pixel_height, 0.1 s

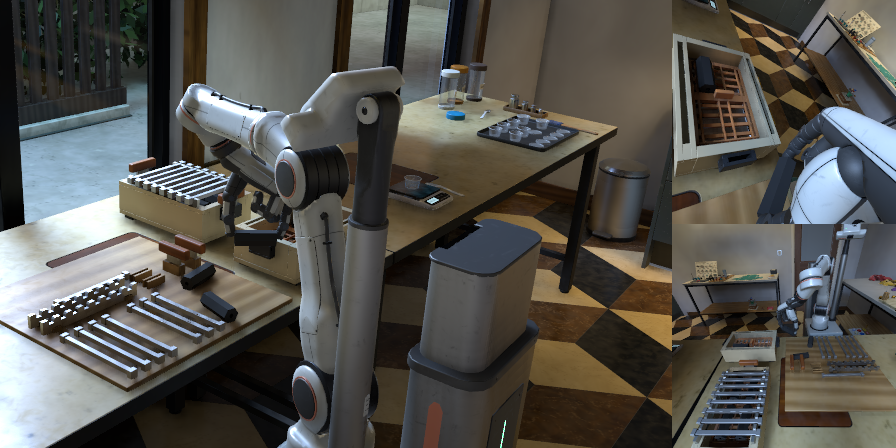R -113 722 1717, -5 100 -2, 98 5 17, 56, tips 21 14 177, 22 118 178, 9 64 89, -14 60 79, -31 59 72. Base. Camera 867, 3 38 93, 100 -8 0

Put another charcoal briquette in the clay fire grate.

R260217159501482500485t501516499i501484499m500500500r500500500l500500500 B500500500
